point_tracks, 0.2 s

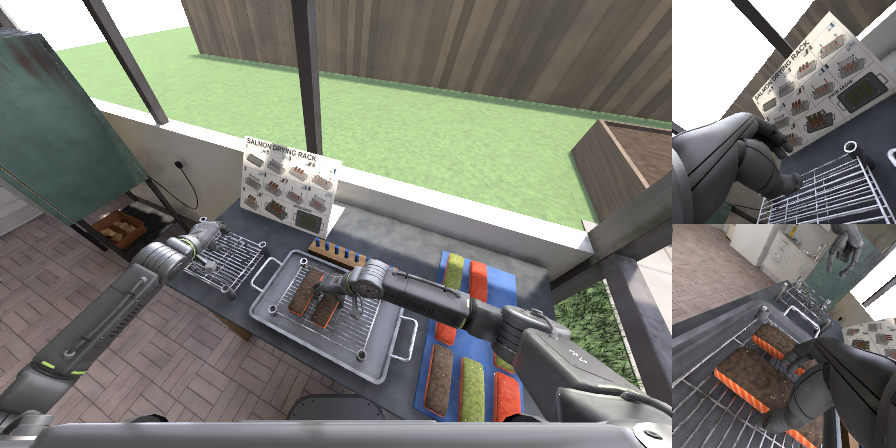R -21 226 663, -9 70 71, -90 -35 24, 59, tips 13 3 105, 20 75 105, 5 75 105, -8 34 54, -18 33 49. L -332 46 657, 1 31 95, -14 94 -31, 27, tips 13 -20 104, 20 -59 105, 6 -59 105, -8 -33 56, -18 -33 50. Base. Head 0 49. Camera 699, 0 -66 -75
0: (331.0, 277.8, 0.578)
1: (340.2, 305.1, 0.653)
2: (316.1, 293.5, 0.672)
3: (0.013, 0.003, 0.105)
4: (0.020, 0.075, 0.105)
5: (0.005, 0.075, 0.105)
6: (-0.008, 0.034, 0.054)
7: (-0.018, 0.033, 0.049)
10: (197.7, 226.6, 0.543)
11: (219.4, 246.5, 0.649)
12: (224.1, 231.3, 0.664)
13: (0.013, -0.020, 0.104)
14: (0.020, -0.059, 0.105)
15: (0.006, -0.059, 0.105)
16: (-0.008, -0.033, 0.056)
17: (-0.018, -0.033, 0.050)
base: (0.000, 0.000, 0.000)
head: (0.000, 0.849)

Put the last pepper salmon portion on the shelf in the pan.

0: (337.7, 273.9, 0.550)
1: (347.2, 303.4, 0.624)
2: (320.3, 290.5, 0.644)
3: (0.013, 0.001, 0.105)
4: (0.020, 0.077, 0.105)
5: (0.005, 0.078, 0.105)
6: (-0.008, 0.034, 0.056)
7: (-0.017, 0.033, 0.049)
10: (197.8, 226.6, 0.543)
11: (219.4, 246.5, 0.649)
12: (224.1, 231.3, 0.664)
